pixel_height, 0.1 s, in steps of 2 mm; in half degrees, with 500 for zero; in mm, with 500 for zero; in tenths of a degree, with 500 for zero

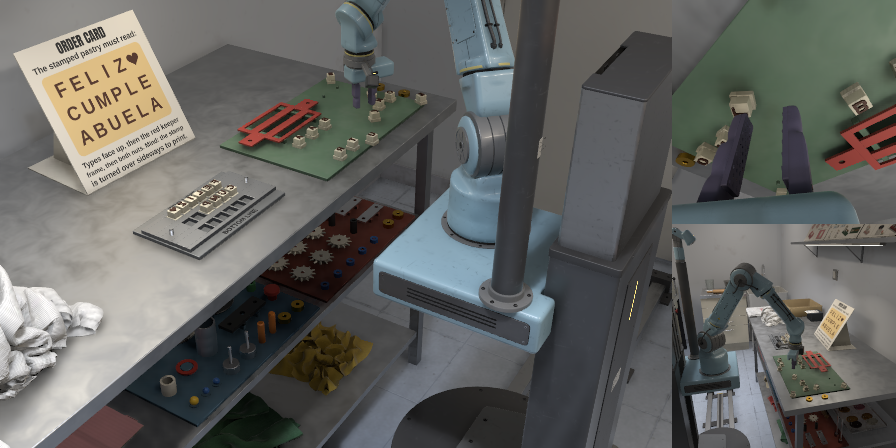R 40 820 1754, -1 100 -1, -88 -1 -48, 27. Base. Camera 1739, -1 55 84, 100 1 0

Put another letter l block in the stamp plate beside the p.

R366097458500515500500
